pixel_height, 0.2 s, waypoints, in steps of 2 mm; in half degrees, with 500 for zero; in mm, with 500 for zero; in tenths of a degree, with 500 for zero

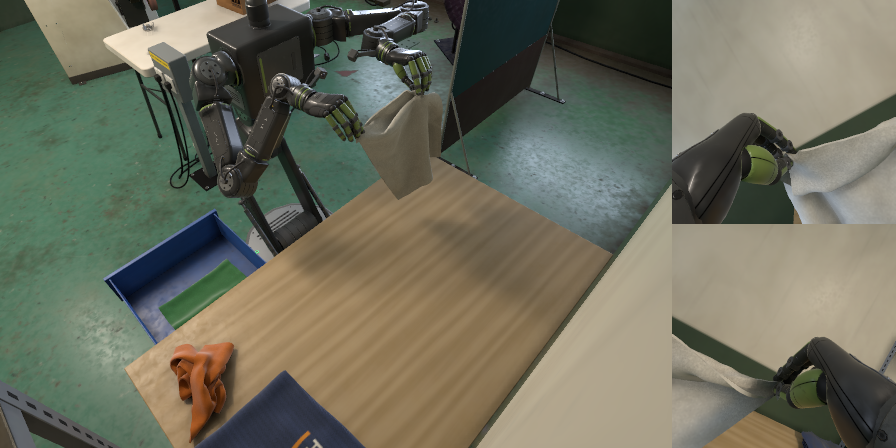R 23 621 836, 62 66 -42, 46 -74 -50, 0, tips 15 40 125, 22 53 127, 5 52 126, -13 47 122, -28 49 109. L 195 617 999, 39 65 -65, -46 75 48, 0, tips 15 -44 123, 26 -54 126, 5 -45 123, -12 -47 122, -28 -49 109. Base. Camera 1849, -3 76 65, 100 5 0

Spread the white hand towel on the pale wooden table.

R355128615500500500500t504535482i497477490m500490495r500500500l500500500 L417088617500500500500t504473484i493518491m500505496r500499500l500500500 B500500500
